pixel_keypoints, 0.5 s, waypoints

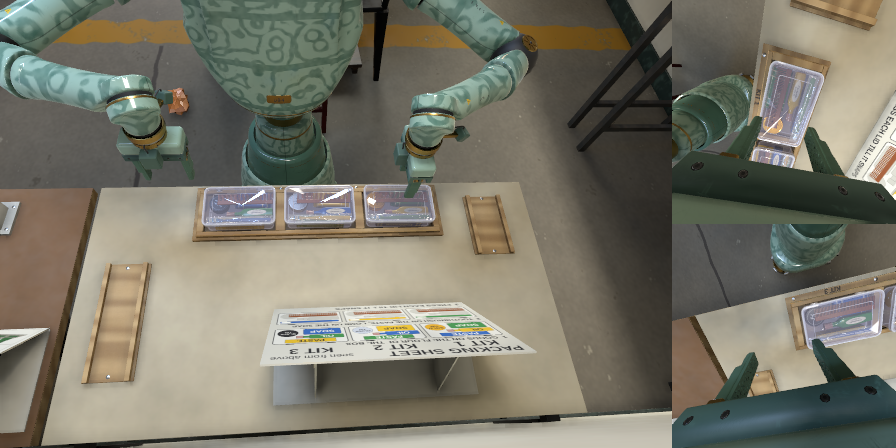R -345 -105 843, -7 45 89, 100 -2 8, 76. L 158 -98 902, -6 45 89, 6 89 -44, 60. Base. Camera 883, 6 -45 -89

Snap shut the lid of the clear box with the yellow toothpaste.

done
